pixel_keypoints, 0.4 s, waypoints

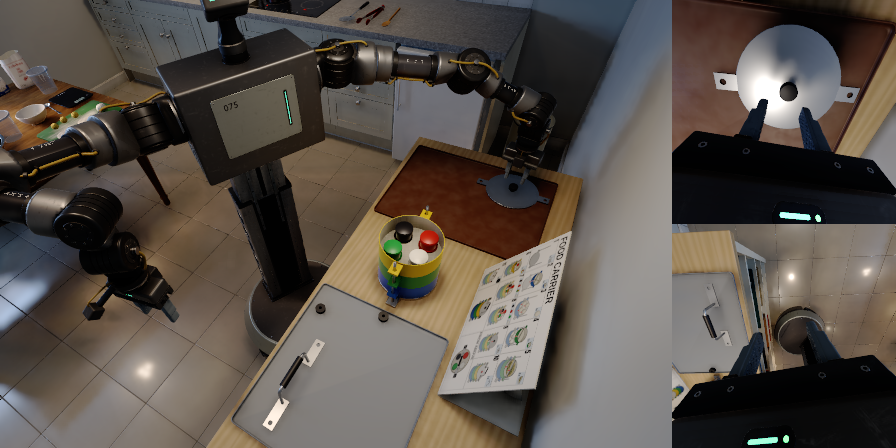R -382 190 834, 7 66 74, -94 -20 27, 60. L 622 -162 1338, 7 66 75, 79 43 -45, 45. Base. Camera 1013, -7 -66 -75

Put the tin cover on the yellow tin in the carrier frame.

R299583500 L689390510688435511668426508 B500500500
